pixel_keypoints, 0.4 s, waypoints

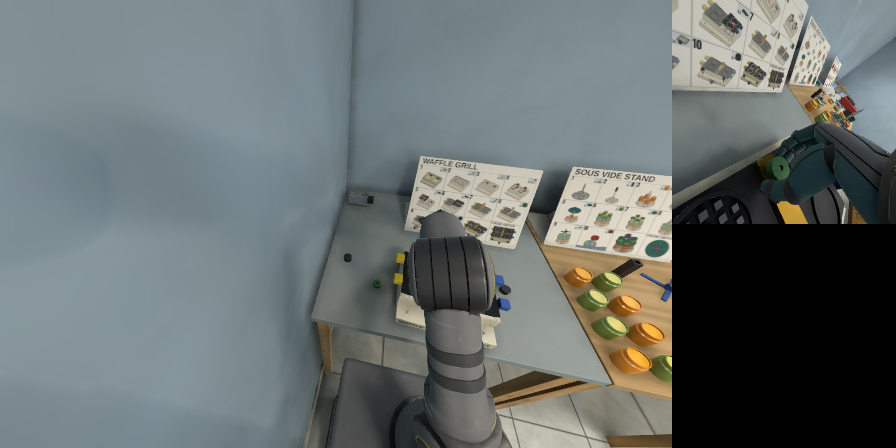R 360 116 713, 0 70 72, 99 -7 7, 35, tips 14 16 104, 20 63 105, 5 63 105. Base. Camera 694, 0 -70 -71

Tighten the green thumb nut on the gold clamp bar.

R626516500605554500618551499t498505500i500495500m500495500 B500500500
